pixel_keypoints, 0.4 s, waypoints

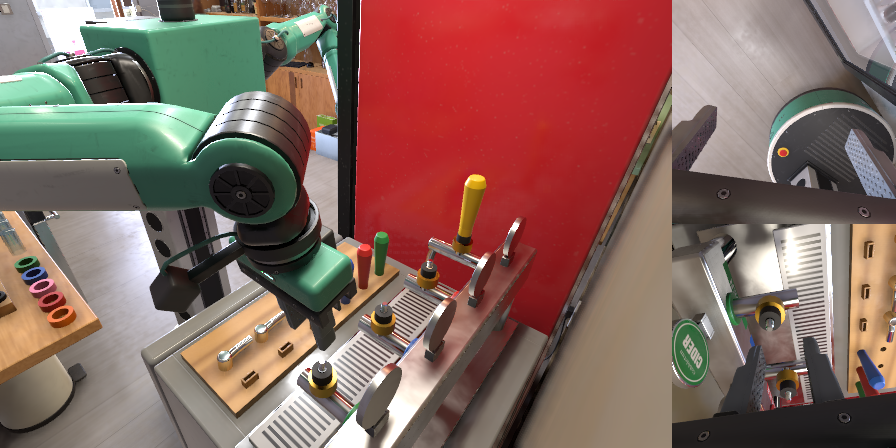R -27 108 395, 14 74 66, -75 -36 56, 33. L 57 -182 1372, 1 84 54, 2 54 -84, 110. Base. Camera 1431, -1 -84 -55

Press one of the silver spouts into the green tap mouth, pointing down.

R360594771425667756399635745 L515379500 B500500500
